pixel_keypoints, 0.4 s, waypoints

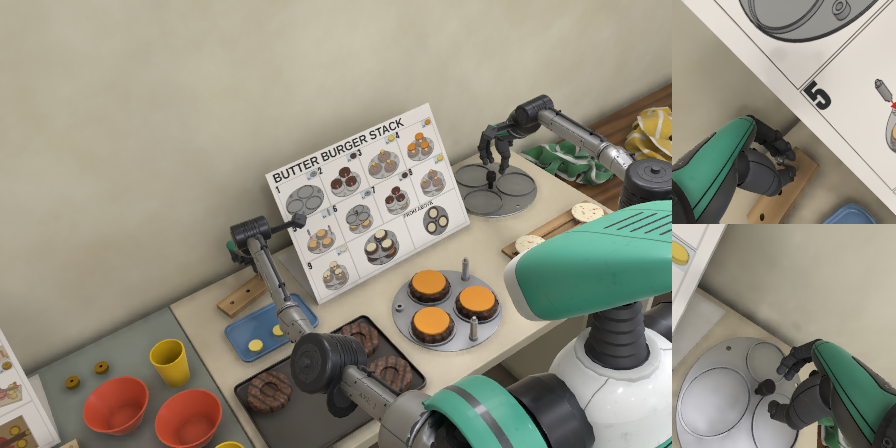R 387 -145 1609, 12 76 64, -45 -54 72, 36, tips 15 22 124, 24 73 125, 7 72 125, -10 40 66, -22 39 60. L -165 100 1458, 11 76 64, 37 57 -73, 6, tips 16 -36 124, 24 -56 125, 6 -57 125, -10 -40 61, -21 -40 55. Base. Camera 1038, -11 -76 -64

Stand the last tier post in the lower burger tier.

R659347500663417502651403498t500500500i500500500m500501500r500500499l500500500 L412496490424561493422554489t500489496i499505498m500506497r500499496l500499497 B500500500
